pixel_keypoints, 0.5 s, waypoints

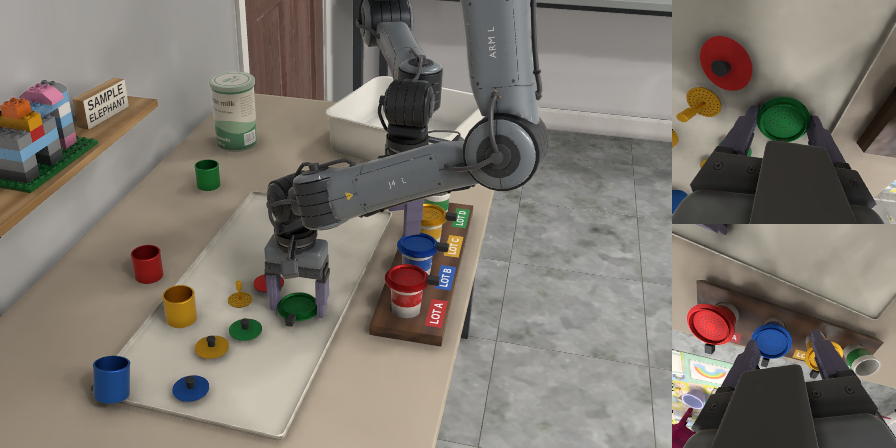R 118 -15 1363, 1 85 52, -25 -51 83, 74. L -63 135 1333, 1 85 52, 97 12 -22, 72. Base. Camera 830, -1 -85 -52

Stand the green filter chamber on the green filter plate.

R505362561512469562500434555 L483464504508554512459556496 B500500500
